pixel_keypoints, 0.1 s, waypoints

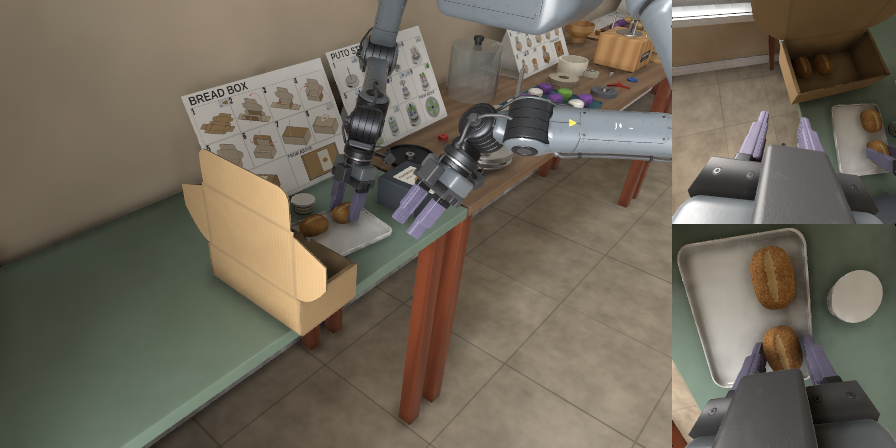R 20 -34 1298, -22 88 41, -64 -45 62, 55. L 130 -2 993, -60 78 20, -41 -51 76, 43. Camera 1520, 1 -83 -56

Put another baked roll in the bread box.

R520408502518488503498471499 L613417500562484499580510499
